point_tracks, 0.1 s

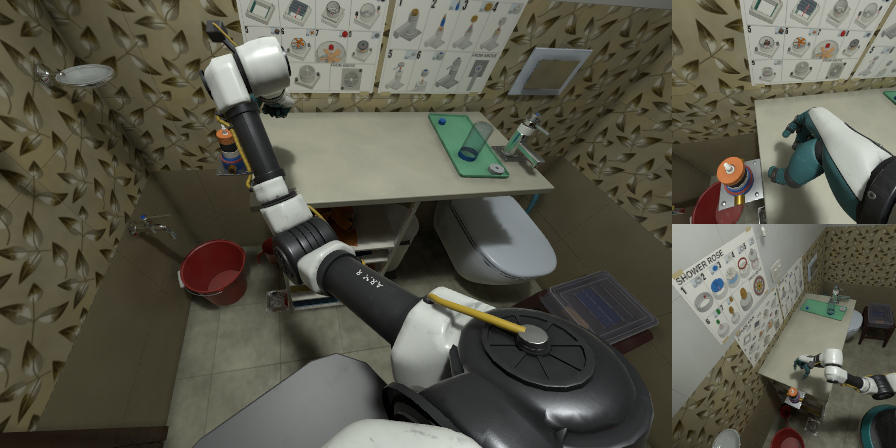R -190 -267 612, -53 36 77, 38 -71 60, 34, tips 15 13 124, 15 80 125, 6 44 74, -10 40 66, -21 39 60. Base. Head -34 45. Camera 474, 8 -62 -78
0: (274.6, 74.7, 0.520)
1: (251.4, 119.7, 0.596)
2: (263.8, 109.8, 0.628)
3: (0.015, 0.013, 0.124)
4: (0.015, 0.080, 0.125)
5: (0.006, 0.044, 0.074)
6: (-0.010, 0.040, 0.066)
7: (-0.021, 0.039, 0.060)
base: (0.000, 0.000, 0.000)
head: (-0.594, 0.787)

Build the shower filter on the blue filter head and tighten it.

0: (300.4, 73.7, 0.524)
1: (274.8, 116.6, 0.605)
2: (288.1, 107.9, 0.636)
3: (0.015, 0.012, 0.125)
4: (0.015, 0.081, 0.125)
6: (-0.010, 0.040, 0.065)
